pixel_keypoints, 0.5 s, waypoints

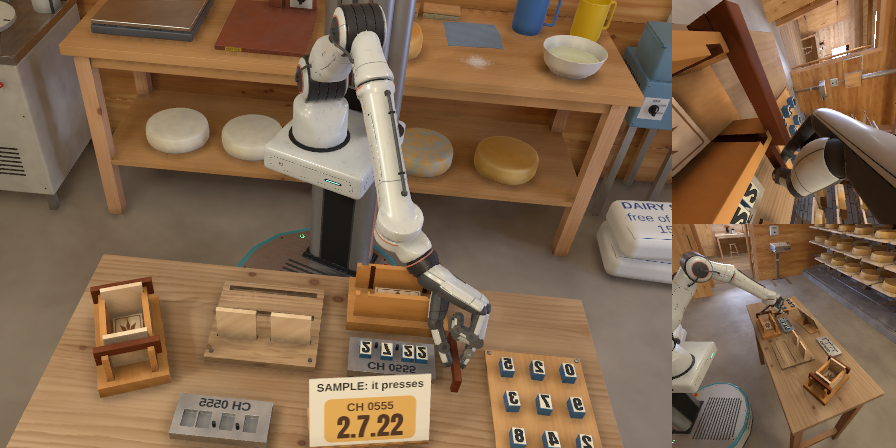R 236 265 1264, -7 100 7, 100 7 0, 0, tips 21 52 176, 23 81 178, 9 61 93, -14 58 83, -30 58 75. Base. Camera 1074, 6 -75 -66

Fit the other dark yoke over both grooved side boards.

R623547453613641453623642453t505535486i507466484m500503496r500503496l500502497 B500500500
